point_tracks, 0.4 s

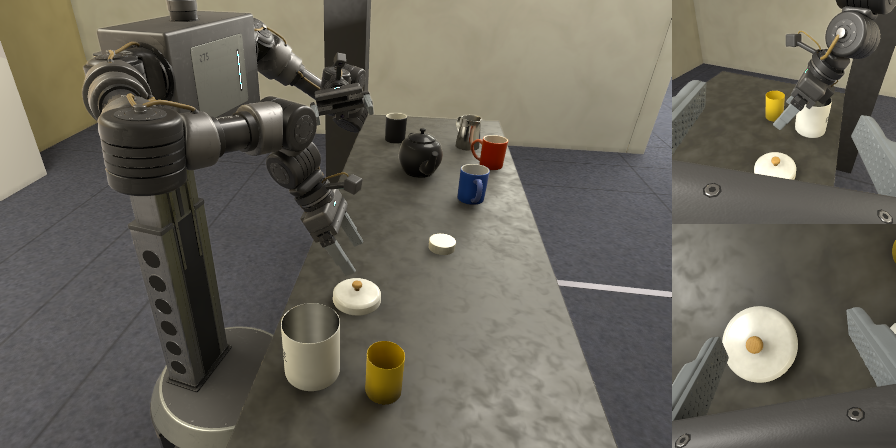R 31 56 882, 50 79 35, -19 50 -85, 90. L 17 -246 1036, 10 57 -82, -98 19 1, 110. Camera 651, 0 -86 -51
0: (318.6, 201.6, 0.839)
1: (355.3, 237.1, 0.928)
2: (346.3, 269.1, 0.835)
10: (337.1, 94.9, 1.134)
11: (314.2, 118.7, 1.037)
12: (371.2, 107.5, 1.036)

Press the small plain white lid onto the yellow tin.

0: (354.4, 195.7, 0.911)
1: (382.7, 228.1, 1.005)
2: (381.8, 256.8, 0.911)
10: (337.1, 94.7, 1.135)
11: (314.2, 118.5, 1.037)
12: (371.2, 107.3, 1.036)
